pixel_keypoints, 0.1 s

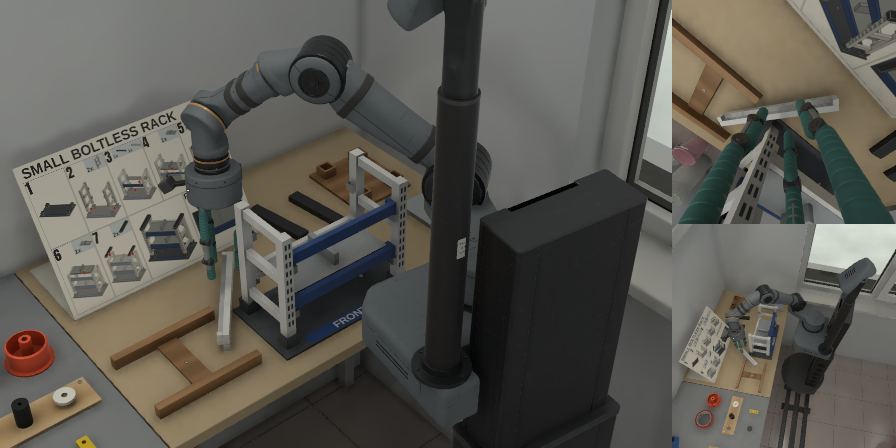R -214 73 1953, 3 88 48, -54 -39 74, 51. Base. Camera 1311, -1 -80 -60

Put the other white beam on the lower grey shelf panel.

R381481505395577505378553505
